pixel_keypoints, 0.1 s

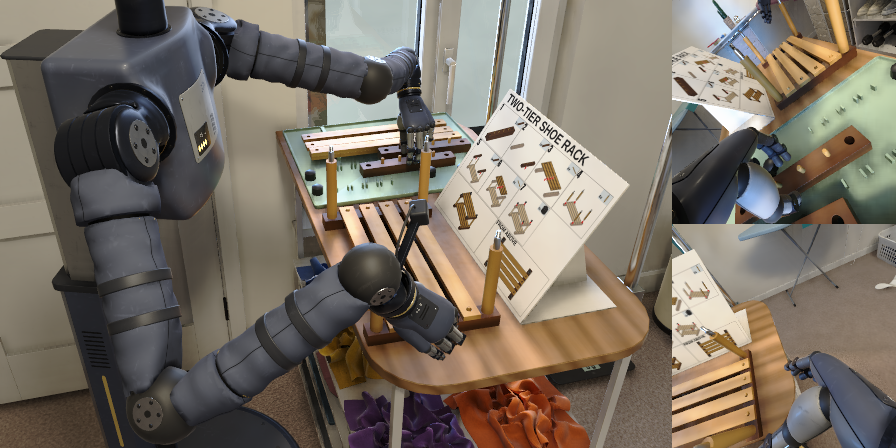R 118 124 984, -10 14 99, 87 50 2, 96, tips 15 -12 123, 21 106 124, 4 106 125, -13 107 122, -28 104 102. L 177 -171 1654, 0 84 54, -27 -52 81, 42, tips 15 -19 124, 24 -75 126, 7 -75 125, -10 -40 66, -21 -40 59. Base. Camera 806, -1 -84 -55

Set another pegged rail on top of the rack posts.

R600624500t500500500 L574335505566394505575410505t500500500i500500500m500500500r500500500l500500500 B500500500
